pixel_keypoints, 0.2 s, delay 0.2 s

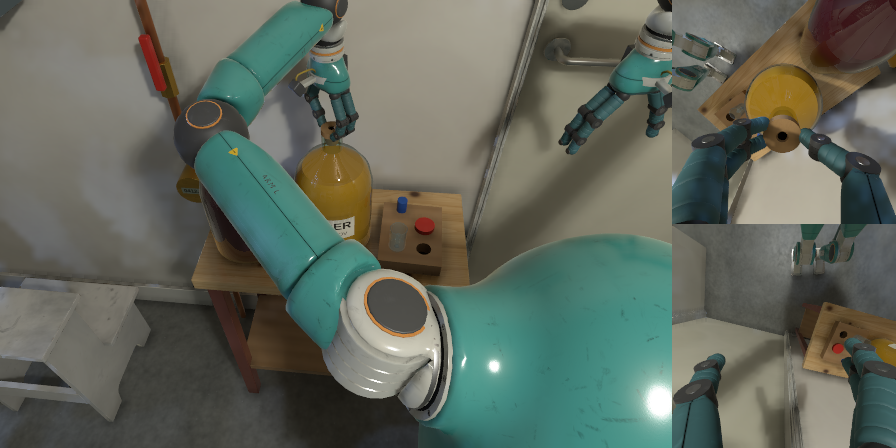R 448 -144 764, 2 66 75, -98 16 -11, 126, tips 0 -75 146, 12 74 147, -12 74 147. L -11 -188 902, 3 66 75, -66 -55 51, 31, tips 0 24 144, 12 -23 146, -12 -25 146. Base. Camera 867, -2 -66 -75

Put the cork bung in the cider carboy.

R808266500 L490266498487345494500358502t500499500i500501500m500501500 B500500500
